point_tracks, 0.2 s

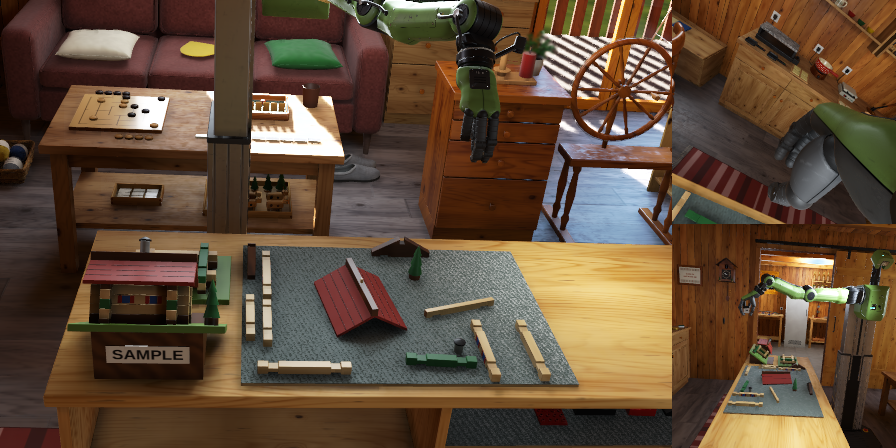R 244 -127 1423, -7 88 47, 1 48 -88, 27, tips 15 26 124, 24 68 125, 6 68 125, -10 40 66. Base. Camera 1036, 8 -87 -49
0: (487.9, 81.8, 1.366)
1: (475.0, 143.6, 1.444)
2: (479.3, 154.4, 1.403)
3: (0.015, 0.026, 0.124)
4: (0.024, 0.068, 0.125)
5: (0.006, 0.068, 0.125)
6: (-0.010, 0.040, 0.066)
base: (0.000, 0.000, 0.000)

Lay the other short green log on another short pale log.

0: (485.5, 95.3, 1.377)
1: (472.9, 155.9, 1.455)
2: (477.1, 167.1, 1.414)
base: (0.000, 0.000, -0.001)
